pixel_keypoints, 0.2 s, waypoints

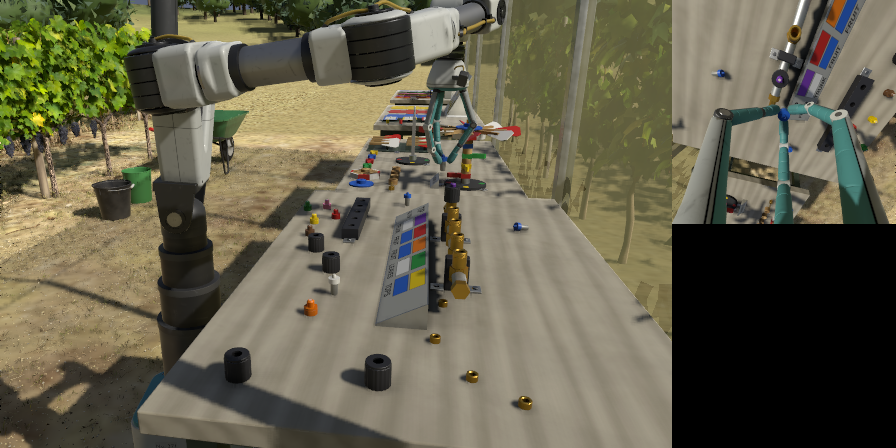R 232 -143 1148, 1 95 32, -94 -10 33, 14, tips 0 -14 199, 11 7 199, -12 7 200. Base. Camera 387, 0 -95 -31

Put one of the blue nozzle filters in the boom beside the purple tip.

R617318442617408446607407441t500506498i491495497m509494497 B500500500
